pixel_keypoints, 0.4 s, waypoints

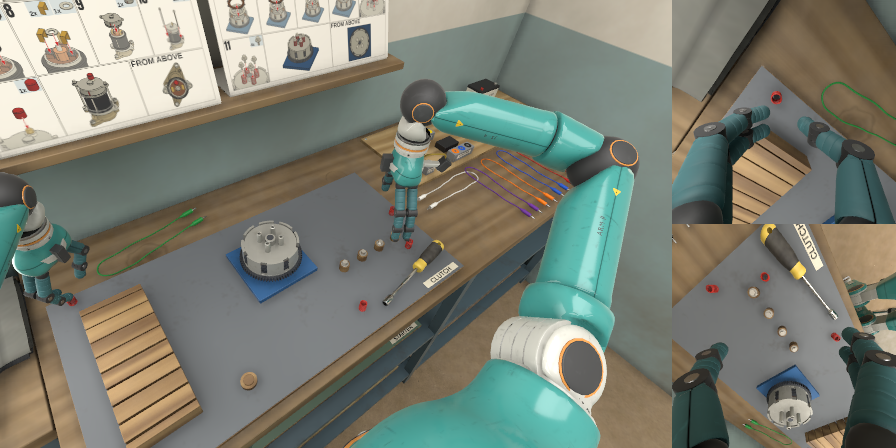R 118 -32 746, -9 69 72, 12 73 -68, 126, tips 0 -72 145, 12 71 147, -12 71 146. L -497 110 676, -16 62 77, 26 -73 64, 30, tips 0 24 145, 12 -23 146, -12 -23 146. Base. Camera 692, 9 -68 -73

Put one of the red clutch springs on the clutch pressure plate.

R569405500t500499500i500500500m500500500 L198547518239581518216618514t500500500i500500501m500501500
